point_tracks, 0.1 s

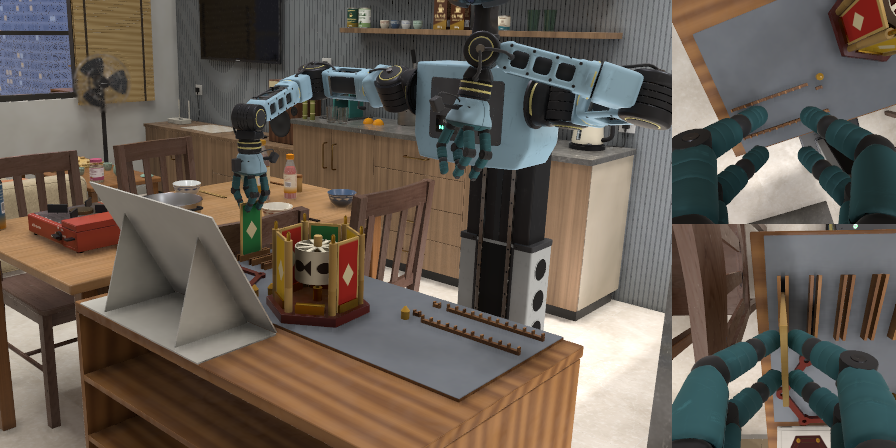R -216 -49 1901, -1 97 25, 72 18 -67, 2, tips 18 -9 131, 19 9 132, -19 10 131, -19 -8 132. L 231 -102 1408, -17 97 17, -45 -23 86, 24, tips 19 20 131, 19 -20 131, -19 -20 131, -19 20 131. Base. Camera 590, 2 -97 -25
0: (248.7, 156.8, 1.870)
1: (246.8, 203.0, 1.908)
2: (252.4, 204.5, 1.893)
3: (0.018, -0.009, 0.131)
4: (0.019, 0.009, 0.132)
5: (-0.019, 0.010, 0.131)
6: (-0.019, -0.008, 0.132)
10: (471.0, 104.9, 1.387)
11: (451.2, 166.8, 1.427)
12: (465.0, 170.8, 1.389)
13: (0.019, 0.020, 0.131)
14: (0.019, -0.020, 0.131)
15: (-0.019, -0.020, 0.131)
16: (-0.019, 0.020, 0.131)
base: (0.000, 0.000, 0.000)

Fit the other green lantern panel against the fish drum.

0: (248.4, 147.9, 1.859)
1: (246.5, 194.6, 1.896)
2: (251.6, 195.9, 1.883)
3: (0.019, 0.004, 0.124)
4: (0.019, -0.012, 0.119)
5: (-0.019, -0.010, 0.120)
6: (-0.019, 0.013, 0.119)
10: (471.1, 105.0, 1.387)
11: (451.3, 166.8, 1.427)
12: (465.0, 170.8, 1.389)
13: (0.019, 0.019, 0.131)
16: (-0.019, 0.019, 0.131)
